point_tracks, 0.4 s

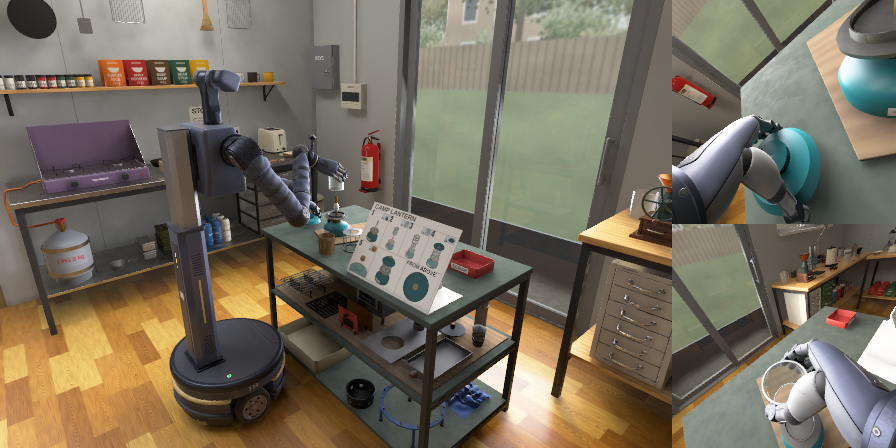R 2 -234 1964, 30 40 87, 92 12 -38, 64, tips 15 8 124, 21 85 126, 4 88 125, -13 87 122, -28 83 109. L -134 -17 2186, 1 94 35, -78 22 -58, 96, tips 15 21 118, 21 -109 123, 4 -110 124, -12 -107 121, -28 -103 103. Base. Camera 1503, -1 -94 -35
0: (327.4, 159.8, 1.860)
1: (327.3, 172.7, 1.980)
2: (343.7, 174.1, 1.948)
3: (0.015, 0.008, 0.124)
4: (0.021, 0.085, 0.126)
5: (0.004, 0.088, 0.125)
6: (-0.013, 0.087, 0.122)
7: (-0.028, 0.083, 0.109)
10: (308.8, 197.9, 2.144)
11: (300.3, 222.3, 2.152)
12: (318.3, 217.5, 2.220)
13: (0.015, 0.021, 0.118)
14: (0.021, -0.109, 0.123)
15: (0.004, -0.110, 0.124)
16: (-0.012, -0.107, 0.121)
17: (-0.028, -0.103, 0.103)
base: (0.000, 0.000, 0.000)

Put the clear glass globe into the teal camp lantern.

0: (327.3, 161.2, 1.863)
1: (328.6, 174.1, 1.980)
2: (342.1, 175.2, 1.954)
3: (0.015, 0.019, 0.124)
4: (0.021, 0.079, 0.126)
5: (0.004, 0.084, 0.125)
6: (-0.012, 0.085, 0.122)
10: (308.7, 197.9, 2.144)
11: (300.3, 222.2, 2.152)
12: (318.3, 217.4, 2.219)
13: (0.013, 0.014, 0.120)
14: (0.019, -0.106, 0.124)
15: (0.005, -0.104, 0.125)
16: (-0.012, -0.103, 0.122)
